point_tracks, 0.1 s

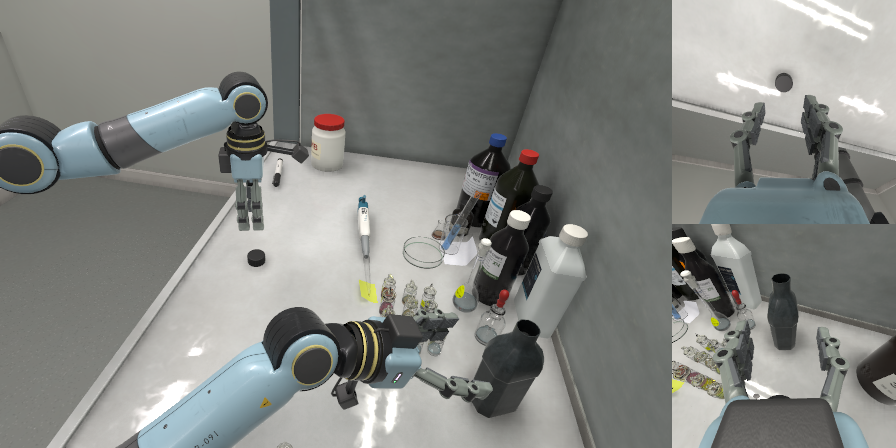R 166 171 531, 88 18 43, 26 59 -77, 80. L -161 -15 788, -6 81 59, 11 59 -80, 50. Camera 579, 6 -80 -59
0: (386.2, 351.1, 0.479)
1: (445.2, 325.2, 0.570)
2: (484.0, 390.2, 0.493)
10: (246.8, 159.1, 0.717)
11: (250.2, 226.2, 0.760)
12: (252.2, 205.2, 0.816)

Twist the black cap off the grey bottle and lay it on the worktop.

done
